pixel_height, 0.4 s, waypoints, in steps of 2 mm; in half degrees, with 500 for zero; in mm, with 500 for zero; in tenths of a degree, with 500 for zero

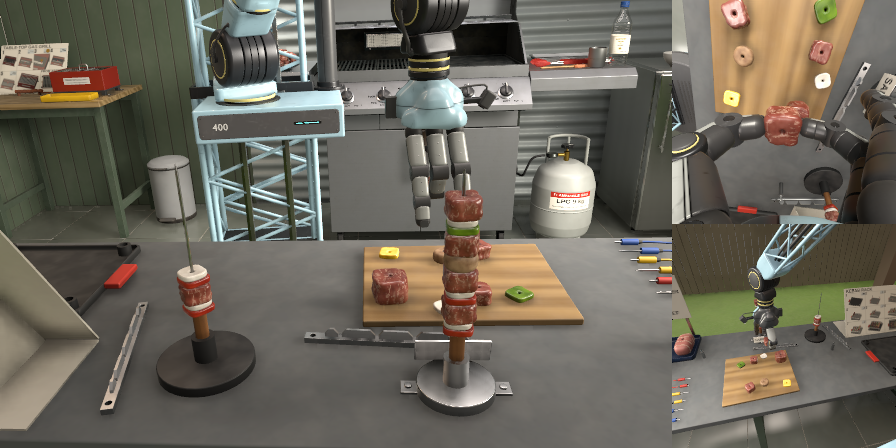R 131 298 842, 1 100 0, 9 0 -100, 33, tips 0 -31 157, 30 94 177, 0 25 160, -30 99 175. Base. Camera 1278, -2 38 92, 100 5 0

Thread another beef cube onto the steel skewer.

R367172515500478500486t500504499i500500500m500494498r500496501 B500500500
